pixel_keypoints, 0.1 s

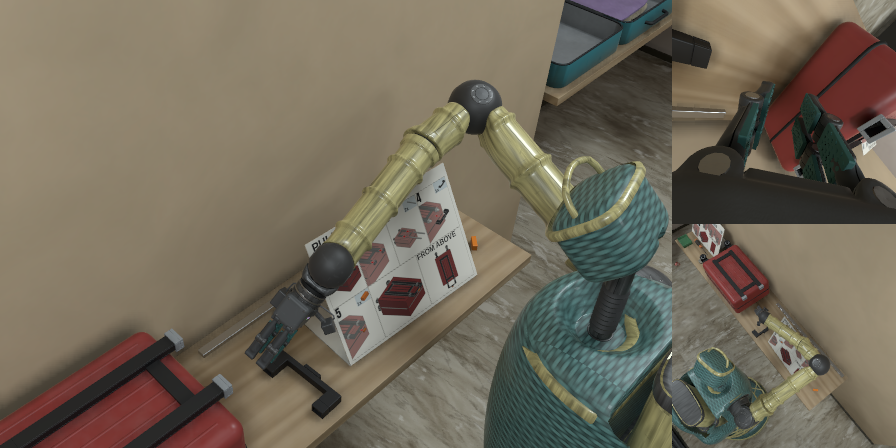R -144 255 1572, -58 76 28, -29 12 -95, 33. Camera 1412, 1 -73 -68

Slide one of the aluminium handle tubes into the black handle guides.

R452619500428678504413685508
